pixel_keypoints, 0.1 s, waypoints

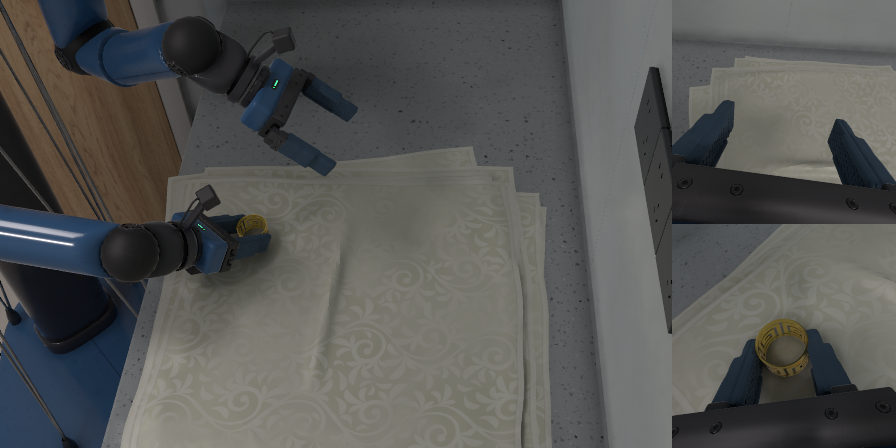R -131 14 1300, 62 -11 77, 70 51 -49, 45. L -1 -117 1162, 83 50 25, -29 76 -58, 94. Camera 1031, -9 -63 -78

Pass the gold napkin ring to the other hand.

R354529500394491505432536496 L423299500
